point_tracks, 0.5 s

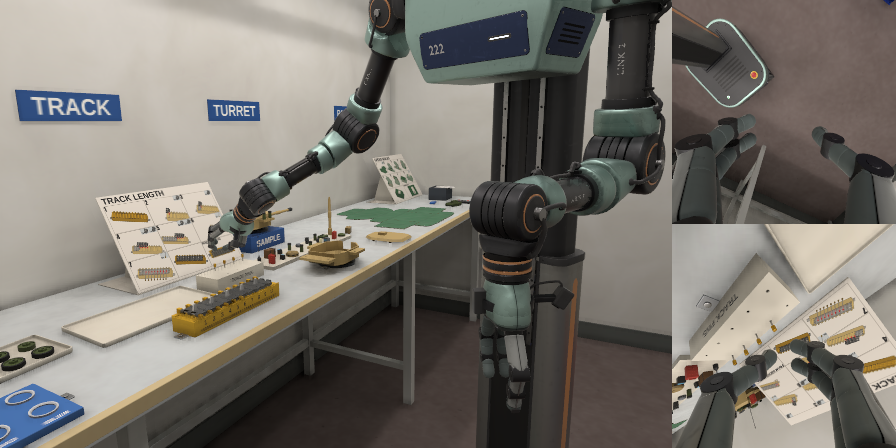R -322 60 1336, -54 55 64, -84 -29 -46, 14, tips 0 -16 146, 12 14 147, -12 15 147. L 226 211 639, 6 97 22, -6 22 -97, 62, tips 0 40 146, 12 -39 147, -12 -39 147. Base. Camera 441, -3 -98 -20
0: (237.7, 221.0, 1.260)
1: (225.7, 246.1, 1.344)
2: (214.2, 242.8, 1.329)
3: (0.000, -0.016, 0.146)
4: (0.012, 0.014, 0.147)
5: (-0.012, 0.015, 0.147)
10: (505.5, 296.3, 0.613)
11: (513.4, 398.3, 0.600)
12: (495.7, 365.2, 0.679)
13: (0.000, 0.040, 0.146)
14: (0.012, -0.039, 0.147)
15: (-0.012, -0.039, 0.147)
base: (0.000, 0.000, 0.000)

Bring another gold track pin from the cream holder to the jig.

0: (230.5, 237.7, 1.303)
1: (220.9, 261.5, 1.389)
2: (210.5, 255.4, 1.382)
4: (0.012, 0.015, 0.147)
5: (-0.012, 0.015, 0.146)
10: (505.3, 296.4, 0.613)
11: (513.0, 398.3, 0.600)
12: (495.5, 365.3, 0.679)
14: (0.012, -0.038, 0.147)
15: (-0.012, -0.038, 0.147)
